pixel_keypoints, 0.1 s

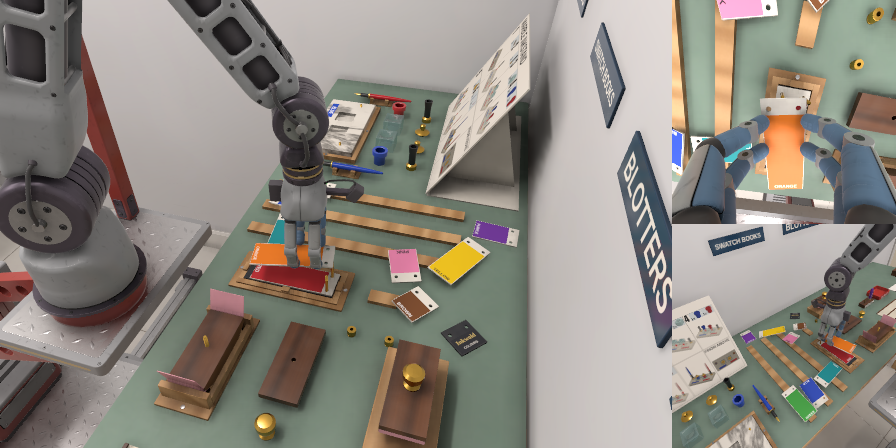R -47 42 836, 1 77 64, -8 64 -77, 34, tips 18 -23 147, 18 27 147, -18 27 147, -18 -26 147. Base. Camera 1498, 0 -76 -65

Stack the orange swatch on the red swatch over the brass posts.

R461456495469529489462553504t500510497i500485496m500484495r500515496 B500500500
